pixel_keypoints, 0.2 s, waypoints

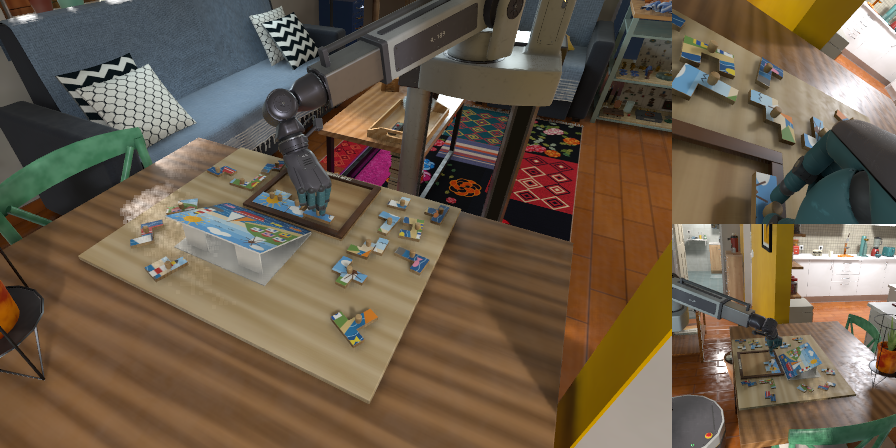R -43 -36 904, -1 78 63, 58 51 -63, 0, tips 15 39 122, 19 62 122, 6 37 87, -9 31 78, -19 32 70. Base. Camera 596, 0 -78 -63

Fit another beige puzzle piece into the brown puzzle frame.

R477407503478474502483480501t500507498i500497500m500500500r500500500l500500500
